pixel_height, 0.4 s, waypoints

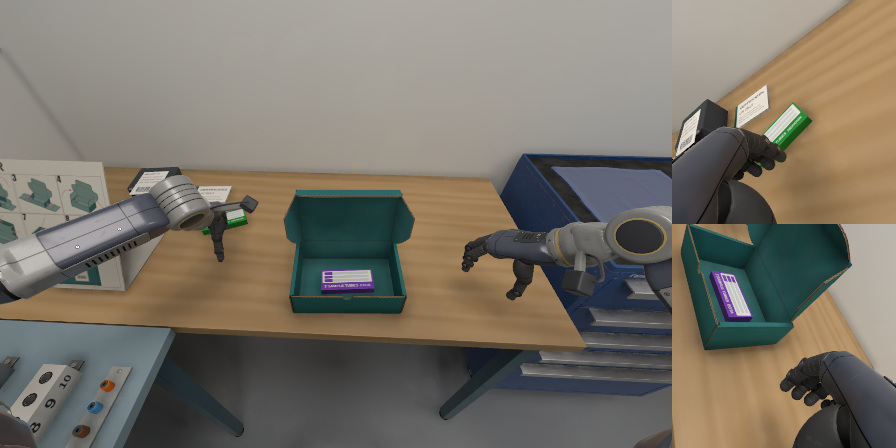R 297 455 310, -1 100 0, -67 -1 74, 73, tips 15 3 125, 21 91 125, 4 91 126, -12 91 122, -27 89 109. L -274 492 448, -7 100 -1, 23 1 -97, 89, tips 15 5 125, 21 -99 126, 4 -99 125, -13 -99 122, -28 -98 106. Base. Camera 586, 0 70 71, 100 0 0

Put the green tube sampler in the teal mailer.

R488278131500500500501t501499500i500501500m500500500r500500500l499503498 L220201082502486491500t500500499m500500500r500500500l500499499 B500500500
